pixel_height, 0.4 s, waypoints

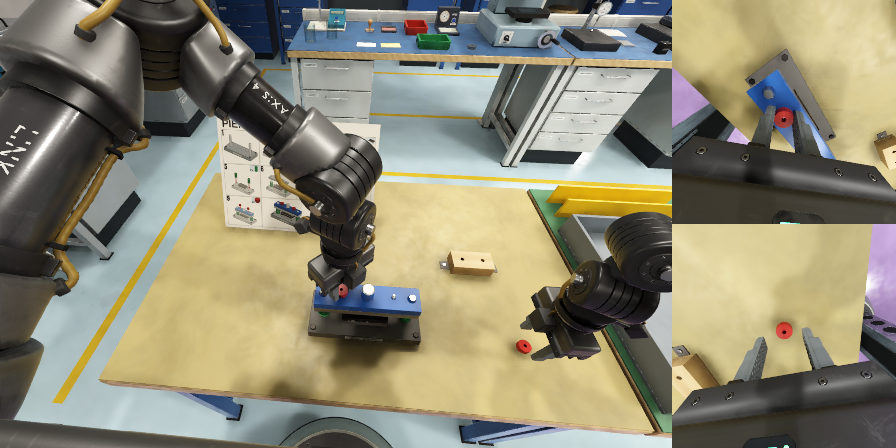R 394 577 196, 0 100 1, -7 1 -100, 50. L 10 499 267, 0 100 0, 78 0 63, 25. Base. Camera 630, 0 75 66, 100 0 0

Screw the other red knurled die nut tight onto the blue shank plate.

R533339053 L340289130499582500475 B500500500
